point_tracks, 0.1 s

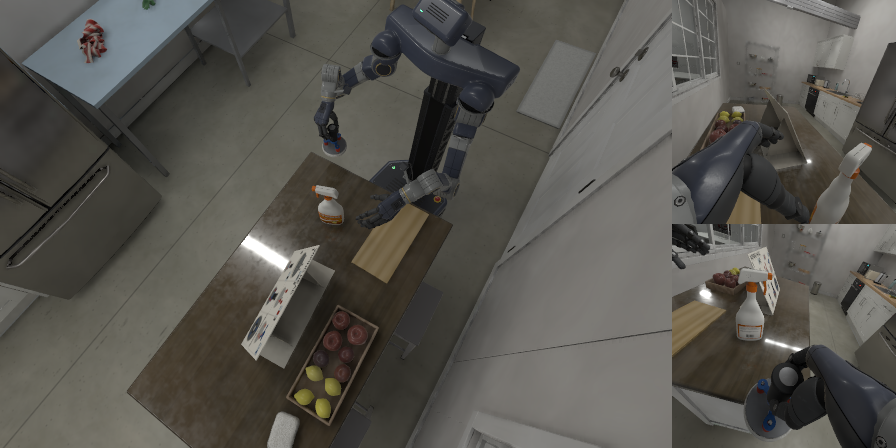R -14 -382 1510, 33 59 74, -65 71 -27, 28, tips 16 25 124, 24 67 125, 7 67 125, -10 43 56, -22 42 50. L 110 -58 1282, -70 6 71, 47 -71 53, 96, tips 15 12 123, 21 -105 125, 4 -106 126, -12 -107 122, -28 -105 102. Base. Camera 1425, -6 -39 -92
0: (321.6, 109.6, 1.422)
1: (335.4, 129.3, 1.517)
2: (328.1, 136.5, 1.504)
3: (0.016, 0.025, 0.124)
4: (0.024, 0.067, 0.125)
5: (0.007, 0.067, 0.125)
6: (-0.010, 0.043, 0.056)
7: (-0.022, 0.042, 0.050)
10: (392.7, 203.5, 1.197)
11: (372.0, 196.2, 1.312)
12: (358.5, 218.3, 1.251)
13: (0.015, 0.012, 0.123)
14: (0.021, -0.105, 0.125)
15: (0.004, -0.106, 0.126)
16: (-0.012, -0.107, 0.122)
17: (-0.028, -0.105, 0.102)
base: (0.000, 0.000, 0.000)

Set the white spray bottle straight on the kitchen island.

0: (321.4, 109.4, 1.422)
1: (334.2, 130.3, 1.514)
2: (329.2, 135.2, 1.505)
3: (0.022, 0.066, 0.106)
4: (0.021, 0.046, 0.117)
5: (0.006, 0.047, 0.116)
10: (377.7, 189.4, 1.164)
11: (360.6, 186.4, 1.287)
12: (348.9, 211.3, 1.232)
14: (0.022, -0.106, 0.124)
15: (0.004, -0.105, 0.126)
16: (-0.012, -0.106, 0.121)
17: (-0.028, -0.104, 0.102)
